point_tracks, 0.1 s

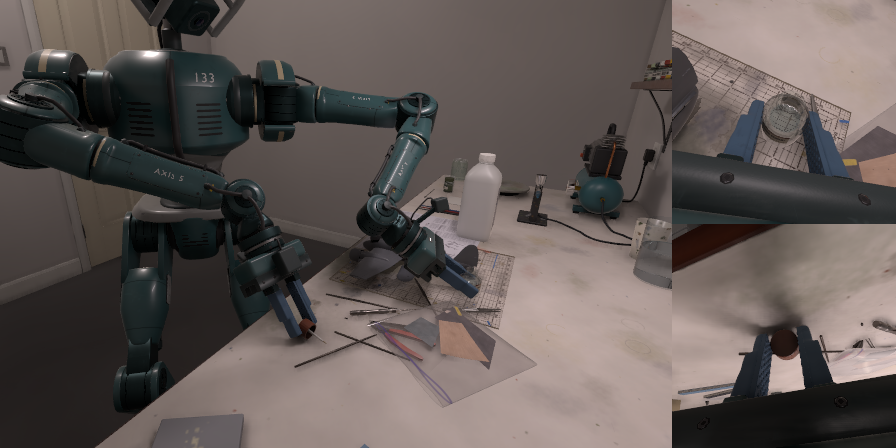R -54 153 583, 44 90 -4, 60 -26 76, 26. L 241 109 691, 80 60 3, -22 34 -91, 38. Camera 370, 3 -94 -35
0: (266.2, 252.2, 0.587)
1: (289.9, 329.3, 0.565)
2: (309.7, 315.7, 0.600)
10: (414.9, 243.8, 0.687)
11: (468.9, 290.9, 0.664)
12: (465.7, 275.4, 0.717)

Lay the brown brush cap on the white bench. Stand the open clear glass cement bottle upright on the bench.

0: (266.2, 252.3, 0.587)
1: (295.6, 325.5, 0.575)
2: (304.5, 319.4, 0.590)
10: (414.8, 243.7, 0.687)
11: (467.8, 285.5, 0.681)
12: (466.7, 280.2, 0.700)
